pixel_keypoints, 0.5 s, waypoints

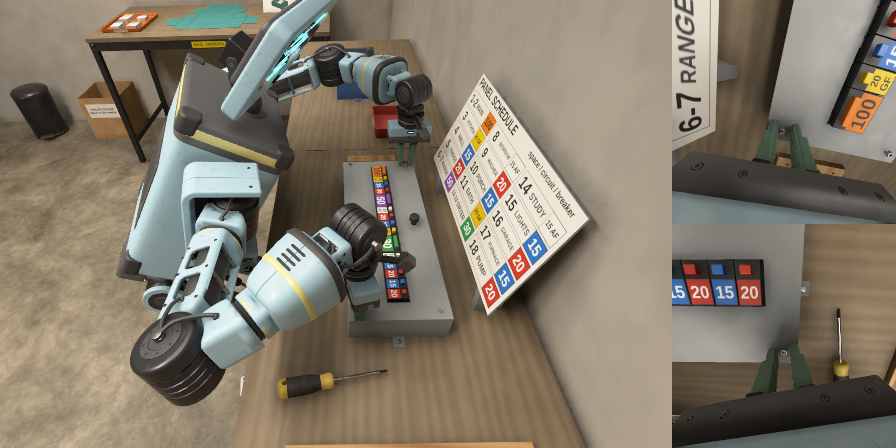R 42 164 748, 4 73 68, 24 66 -72, 18. L 199 -181 1113, 2 73 69, -100 3 0, 17. Base. Camera 1565, -2 -73 -68

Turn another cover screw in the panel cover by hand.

R521565501513624485529627516 L572348501565411488570399515 B500500500
